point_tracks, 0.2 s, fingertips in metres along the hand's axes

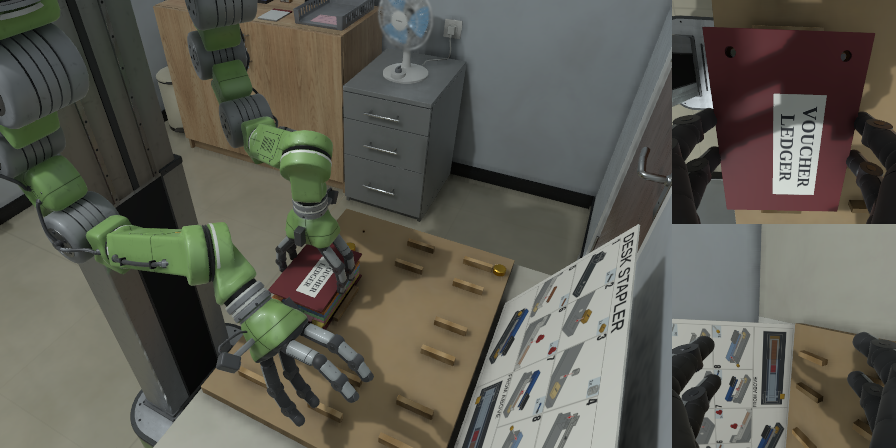R -10 230 660, 65 76 -4, -54 50 68, 114, tips 18 -65 147, 18 65 147, -18 65 147, -18 -65 146. L -38 88 942, 3 76 65, 89 28 -37, 109, tips 18 63 148, 18 -61 147, -18 -61 148, -18 63 147. Base. Camera 1619, -3 -76 -64
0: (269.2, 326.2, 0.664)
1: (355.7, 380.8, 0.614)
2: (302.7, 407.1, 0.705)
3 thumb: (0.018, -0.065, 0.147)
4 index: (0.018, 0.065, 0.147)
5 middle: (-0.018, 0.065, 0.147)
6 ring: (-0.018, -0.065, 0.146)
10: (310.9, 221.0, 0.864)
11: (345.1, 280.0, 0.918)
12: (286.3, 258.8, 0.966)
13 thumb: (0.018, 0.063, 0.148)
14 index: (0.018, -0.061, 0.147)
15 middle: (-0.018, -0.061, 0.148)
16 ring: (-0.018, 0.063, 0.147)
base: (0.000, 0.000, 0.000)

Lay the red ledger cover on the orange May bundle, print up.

0: (269.1, 325.9, 0.664)
1: (355.6, 380.6, 0.614)
2: (302.6, 406.8, 0.706)
3 thumb: (0.018, -0.066, 0.147)
4 index: (0.018, 0.064, 0.147)
6 ring: (-0.018, -0.066, 0.146)
10: (311.5, 224.1, 0.868)
11: (342.0, 281.3, 0.924)
12: (290.2, 262.5, 0.966)
13 thumb: (0.018, 0.050, 0.150)
14 index: (0.018, -0.039, 0.149)
15 middle: (-0.018, -0.039, 0.149)
16 ring: (-0.018, 0.039, 0.150)
